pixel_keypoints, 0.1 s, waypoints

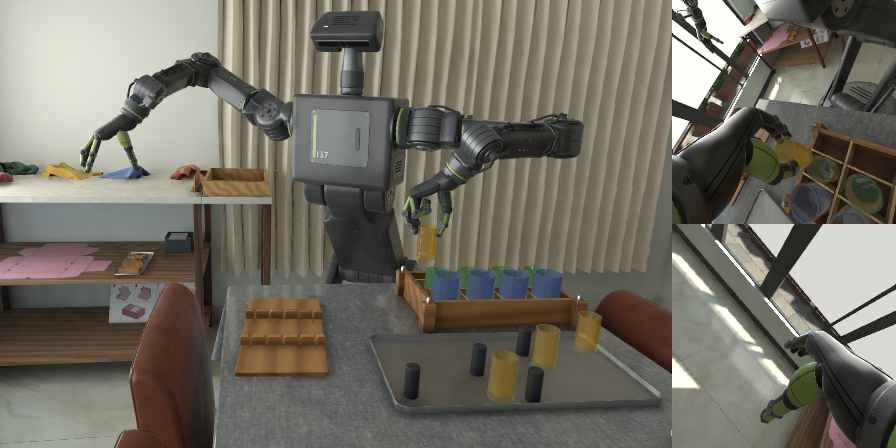R -576 -146 1397, -4 97 24, -87 8 -49, 96, tips 15 -12 123, 21 106 124, 4 106 125, -13 107 122, -28 104 102. L 200 11 1187, -4 97 22, 86 15 -49, 34, tips 16 -21 124, 24 -70 126, 7 -70 125, -10 -43 56, -22 -41 51. Base. Camera 1219, 4 -97 -24

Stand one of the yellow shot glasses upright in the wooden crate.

R274344500300413500252415500t500500500 L597429537601510540585505534t502482496i499510498m500508498r501501501l501501501 B500500500
